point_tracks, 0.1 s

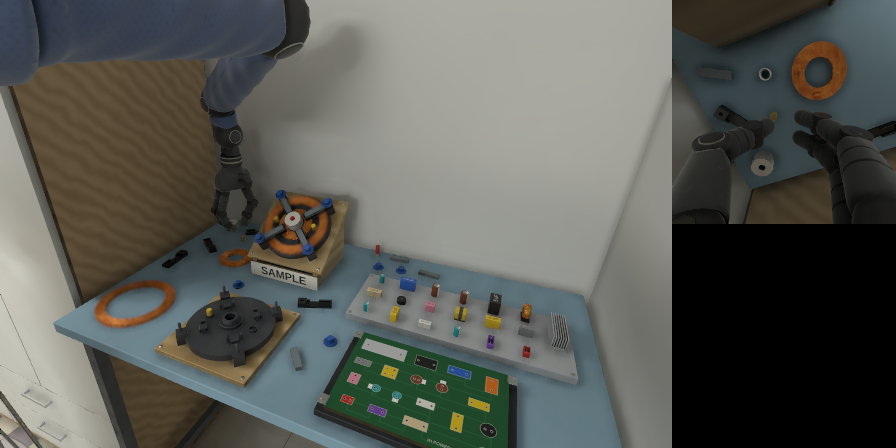R -301 -7 1168, -2 91 41, -72 27 -63, 24, tips 0 -24 177, 15 23 178, -15 23 178. Base. Camera 583, 1 -90 -44
0: (232.6, 183.2, 1.119)
1: (242.6, 218.8, 1.182)
2: (229.7, 222.7, 1.154)
3: (0.000, -0.024, 0.177)
4: (0.015, 0.023, 0.178)
5: (-0.015, 0.023, 0.178)
base: (0.000, 0.000, 0.000)

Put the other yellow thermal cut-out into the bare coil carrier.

0: (234.3, 186.3, 1.146)
1: (244.0, 220.5, 1.212)
2: (232.0, 224.8, 1.183)
3: (0.000, -0.024, 0.176)
4: (0.015, 0.023, 0.177)
